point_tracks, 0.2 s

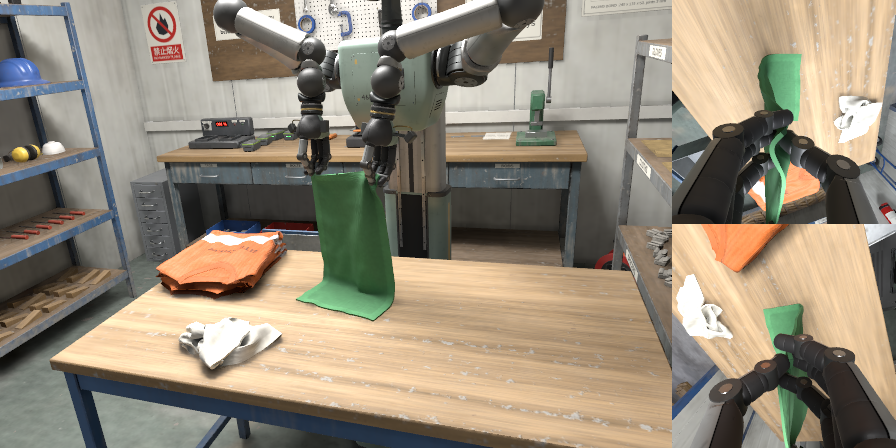R -64 -146 1408, 0 99 13, 67 -10 73, 0, tips 0 -3 143, 23 0 143, 0 13 148, -23 0 144. L 91 -110 1271, -12 96 24, -64 11 -76, 0, tips 0 4 142, 23 -1 144, 0 -14 148, -23 -3 144. Base. Camera 1449, -8 -94 -33
0: (310.9, 124.4, 1.393)
1: (308.8, 169.4, 1.401)
2: (314.0, 169.2, 1.415)
3: (0.000, -0.003, 0.143)
4: (0.023, 0.000, 0.143)
5: (0.000, 0.013, 0.148)
6: (-0.023, 0.000, 0.144)
10: (379.3, 129.0, 1.242)
11: (369.8, 178.4, 1.264)
12: (374.6, 178.0, 1.279)
13: (0.000, 0.004, 0.142)
14: (0.023, -0.001, 0.144)
15: (0.000, -0.014, 0.148)
16: (-0.023, -0.003, 0.144)
base: (0.000, 0.000, 0.000)

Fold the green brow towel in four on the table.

0: (316.3, 130.6, 1.412)
1: (315.5, 174.9, 1.424)
2: (320.5, 174.4, 1.439)
3: (0.000, 0.007, 0.137)
4: (0.023, 0.001, 0.144)
5: (0.000, -0.001, 0.143)
10: (384.6, 135.8, 1.263)
11: (376.1, 184.3, 1.287)
12: (380.8, 183.7, 1.302)
13: (0.000, -0.005, 0.137)
15: (0.000, -0.001, 0.143)
16: (-0.023, -0.002, 0.143)
